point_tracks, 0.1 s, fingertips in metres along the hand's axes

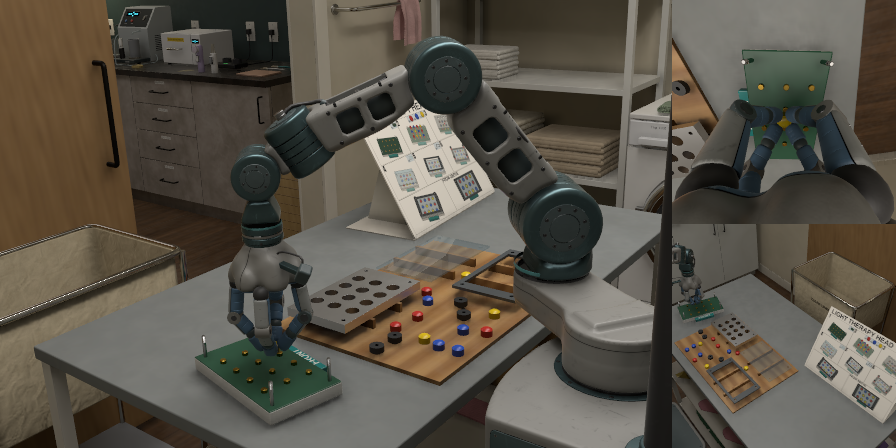R -95 175 1224, 6 95 32, -99 2 13, 13, tips 0 -16 156, 16 0 157, 0 16 157, -16 0 157. Base. Camera 634, -5 -95 -32
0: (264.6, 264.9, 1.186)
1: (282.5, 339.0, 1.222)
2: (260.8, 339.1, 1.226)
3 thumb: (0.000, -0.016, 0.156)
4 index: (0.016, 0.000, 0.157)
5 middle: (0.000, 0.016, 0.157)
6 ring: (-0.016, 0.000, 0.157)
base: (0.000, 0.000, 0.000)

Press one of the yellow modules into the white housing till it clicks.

0: (265.3, 272.4, 1.191)
1: (278.0, 346.2, 1.228)
2: (264.8, 346.0, 1.230)
3 thumb: (0.000, -0.003, 0.149)
4 index: (-0.006, 0.000, 0.144)
5 middle: (0.000, -0.004, 0.144)
6 ring: (0.006, 0.000, 0.144)
